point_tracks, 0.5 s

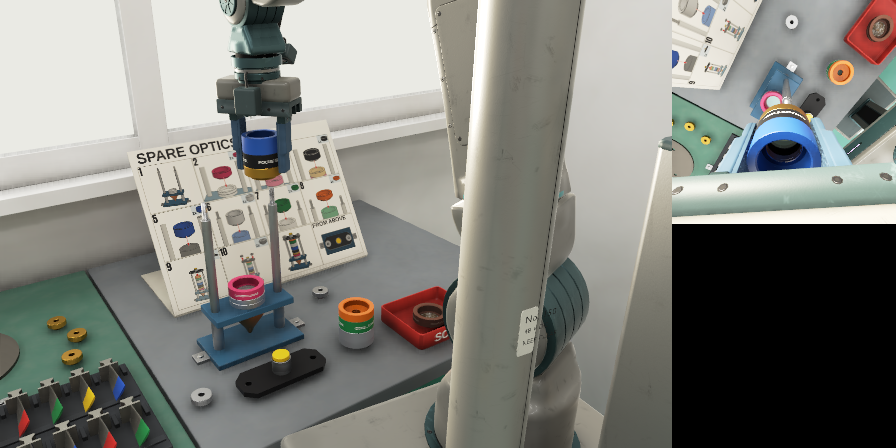R -107 -91 857, 2 92 39, 95 11 -30, 55. Camera 541, -1 -92 -39
0: (256.7, 77.4, 0.811)
1: (239.1, 158.9, 0.868)
2: (285.9, 163.0, 0.846)

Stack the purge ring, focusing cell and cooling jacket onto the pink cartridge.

0: (235.3, 163.0, 0.837)
1: (222.3, 236.9, 0.893)
2: (261.2, 242.2, 0.873)
